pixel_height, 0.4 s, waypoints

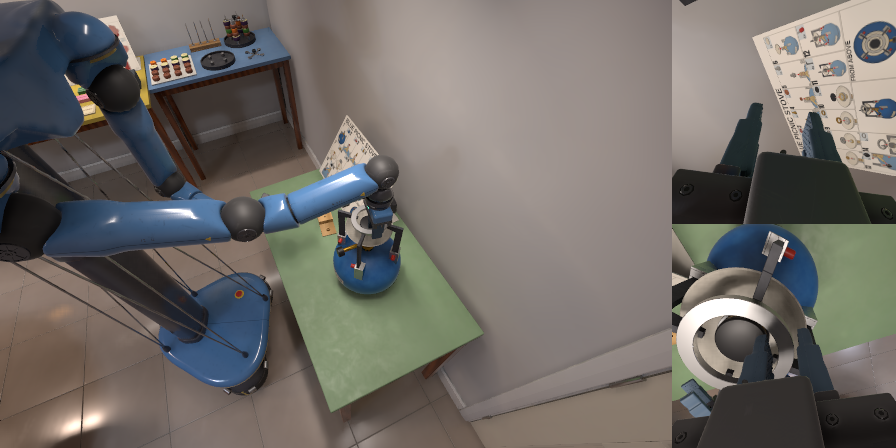R 80 712 503, -1 100 1, 22 1 -98, 26. L -131 842 700, 92 0 39, -20 86 46, 41. Base. Camera 1046, -3 80 59, 100 4 0

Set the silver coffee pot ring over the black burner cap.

R373213376502497484500 L308206204 B500500500
